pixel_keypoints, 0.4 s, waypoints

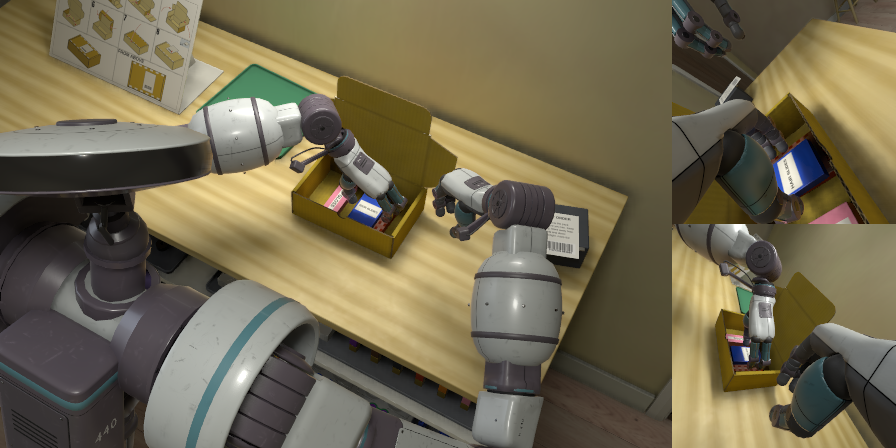R 221 -10 1551, -10 49 87, -36 -83 43, 29, tips 22 33 153, 30 83 155, 6 83 154. L 74 -41 1750, 8 48 87, -87 -39 30, 66, tips 21 -14 153, 30 -101 155, 6 -101 154. Base. Camera 2206, 3 -63 -78

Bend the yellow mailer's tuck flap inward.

R627442500617505501608477499t500500500i499500499m500500499 L532405479516440480552462480t500500500i500500500m500500500 B500500500
